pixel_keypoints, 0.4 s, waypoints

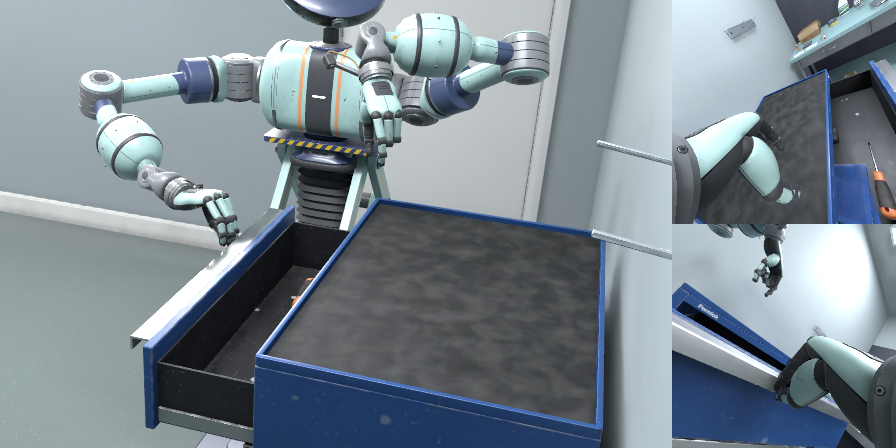R -202 28 1648, 48 86 -16, 57 -45 -69, 0, tips 14 39 124, 21 48 124, 4 49 125, -12 51 122. L 74 -130 1580, -2 95 31, -27 -30 91, 37, tips 15 -11 124, 15 -83 125, 6 -44 74, -10 -40 66. Camera 779, 6 -92 -38

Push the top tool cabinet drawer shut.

R404451489431534489436527489t501505499i500501500m500500499r500501500 L542298500535390498543400502t500500500i500500500m500500499r500500500
